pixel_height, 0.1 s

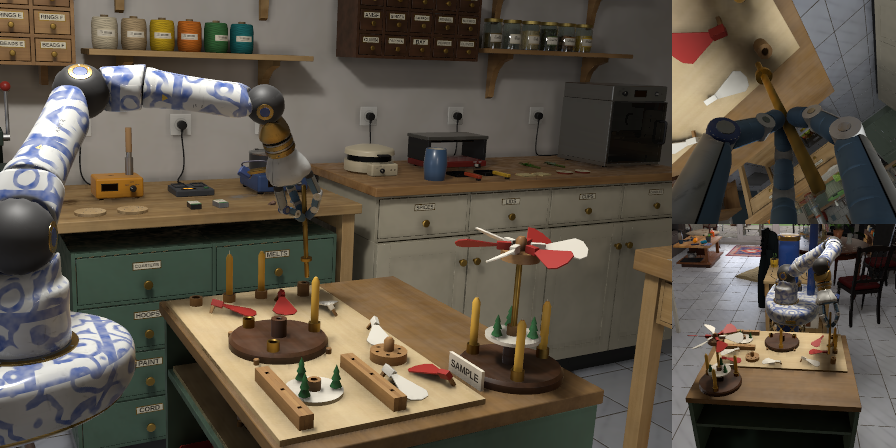R -55 323 1519, 30 89 35, 59 -46 67, 4, tips 0 -8 145, 11 6 146, -9 5 146. Base. Camera 519, 1 22 98, 100 -4 0

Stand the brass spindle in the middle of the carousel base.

R297213207498505503496t500510494i482491489m518493489 B500500500
